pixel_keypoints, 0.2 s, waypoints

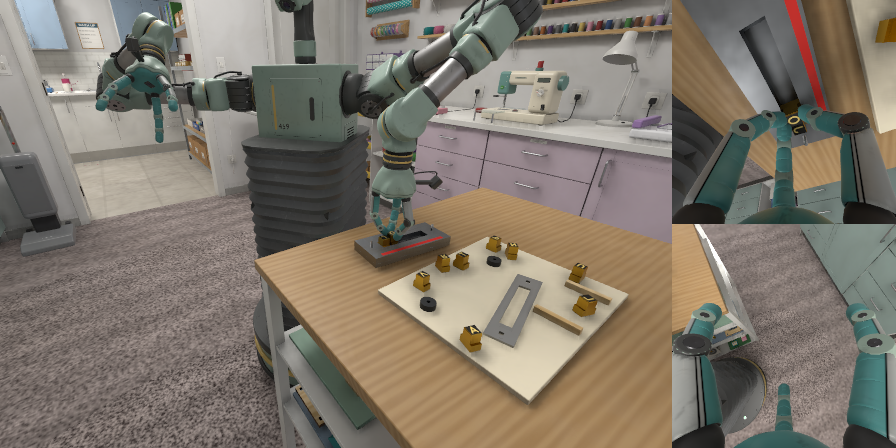R -429 -241 735, 9 95 -29, -92 19 34, 142, tips 0 -82 147, 71 41 147, -71 41 147. L 121 13 743, -3 90 44, 55 38 -74, 9, tips 0 26 146, 5 -1 146, -5 -3 146. Base. Camera 1166, -1 -90 -43

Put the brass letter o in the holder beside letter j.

R314275499 L555435508556516498544507509t500480491i476512480m526515479 B500500499
